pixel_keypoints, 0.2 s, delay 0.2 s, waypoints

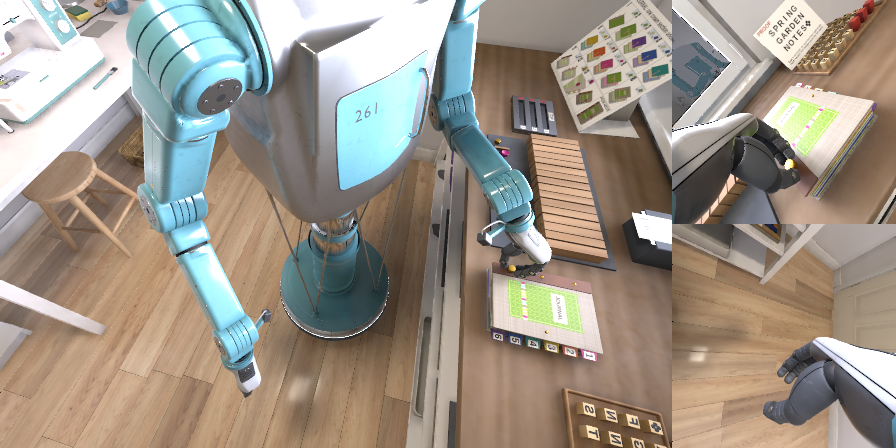R -239 360 774, -49 26 83, 40 92 -5, 40, tips 15 19 125, 21 74 125, 4 75 126. L 407 99 716, 0 55 84, -88 -39 26, 15, tips 15 -32 125, 23 -62 126, 7 -62 125. Base. Camera 1464, 0 -55 -84

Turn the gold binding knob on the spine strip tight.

R417723500398695501408733500t500499500i500500501m500499500 L703524499670558499678567500t501492498i500504500m499505499 B500500500
